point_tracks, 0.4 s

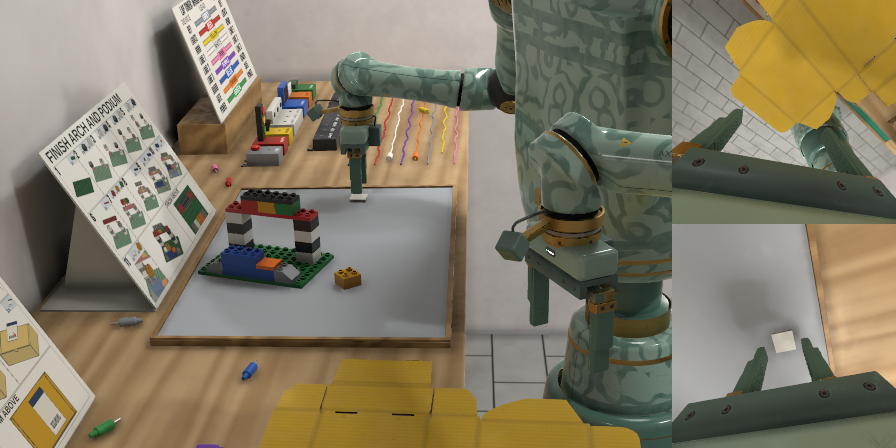R 44 -80 2037, 4 93 37, 17 -37 91, 48. L 256 124 1172, 5 93 37, -35 -33 88, 110. Base. Camera 736, -6 -93 -37
0: (355.7, 121.1, 1.992)
1: (355.1, 187.3, 2.006)
2: (360.6, 175.3, 2.067)
10: (569.5, 235.1, 1.127)
11: (536.0, 311.6, 1.229)
12: (600.2, 361.4, 1.115)
base: (0.000, 0.000, 0.000)

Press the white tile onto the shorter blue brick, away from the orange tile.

0: (356.2, 131.2, 1.999)
1: (355.6, 197.1, 2.013)
2: (361.0, 184.9, 2.075)
10: (569.5, 235.3, 1.127)
11: (536.0, 311.8, 1.228)
12: (600.2, 361.6, 1.115)
